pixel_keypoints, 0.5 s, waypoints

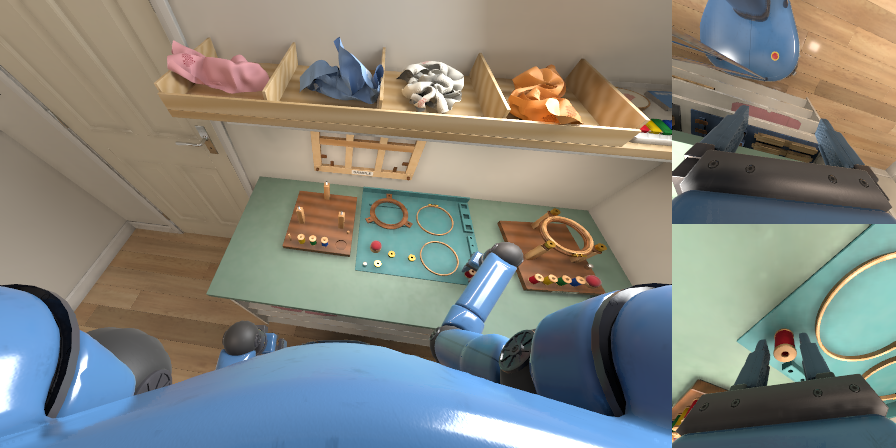R 515 183 846, 11 42 90, -79 -51 34, 43. L -212 381 693, 0 55 84, -100 0 0, 94. Base. Camera 1665, 0 -55 -84

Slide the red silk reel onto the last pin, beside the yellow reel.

R650558500640575505629567496 B500500500
